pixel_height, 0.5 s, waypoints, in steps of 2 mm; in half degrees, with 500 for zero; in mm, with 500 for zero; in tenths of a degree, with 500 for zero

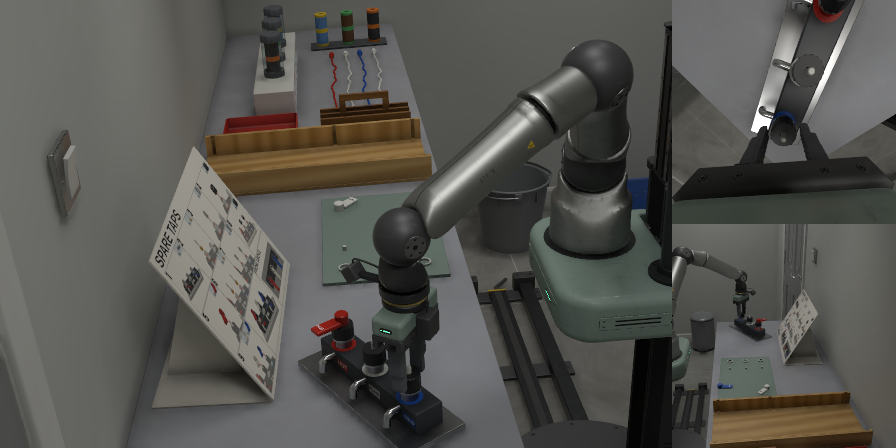R 40 817 1088, 0 100 0, 53 0 85, 45. Base. Camera 1710, -4 46 89, 100 8 0

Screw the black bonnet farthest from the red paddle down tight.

R407372447500493500483 B500500500
